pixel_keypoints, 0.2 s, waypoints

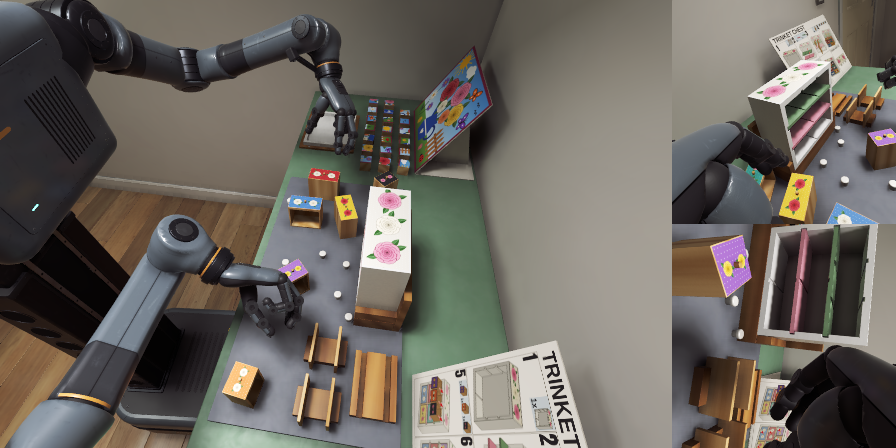R -102 178 580, 33 94 6, 89 -33 31, 19, tips 17 29 124, 25 65 125, 6 65 125, -13 40 67. L -24 -207 791, -30 81 50, -72 -54 43, 96, tips 17 11 122, 28 -100 125, 6 -106 125, -13 -40 67. Base. Camera 719, 2 -64 -77

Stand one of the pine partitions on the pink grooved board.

R435578466438678497460669487t500500500i500500500m500499501r500500500 L504297500t500500500i501496498m500500500r500500500 B500500500
